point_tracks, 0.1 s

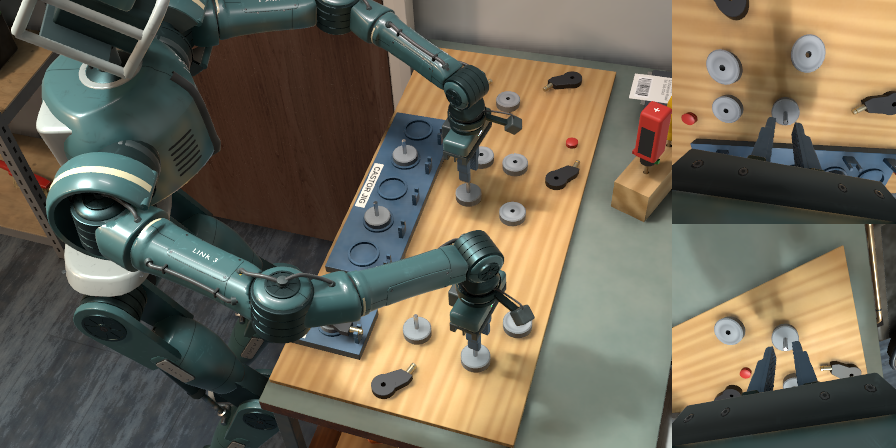R 234 182 1528, 12 65 75, -51 69 -51, 24. L 252 -103 1773, 13 64 76, -50 70 -51, 24. Base. Camera 1390, -12 -65 -75
0: (477.2, 291.0, 1.437)
1: (483.6, 324.4, 1.539)
2: (472.2, 344.7, 1.516)
10: (466.4, 123.1, 1.682)
11: (462.7, 176.4, 1.762)
12: (472.6, 161.0, 1.784)
base: (0.000, 0.000, 0.000)

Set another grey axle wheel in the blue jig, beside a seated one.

0: (477.5, 292.9, 1.440)
1: (484.2, 326.3, 1.541)
2: (472.8, 346.6, 1.518)
10: (466.3, 123.0, 1.682)
11: (462.7, 176.4, 1.762)
12: (472.6, 160.9, 1.784)
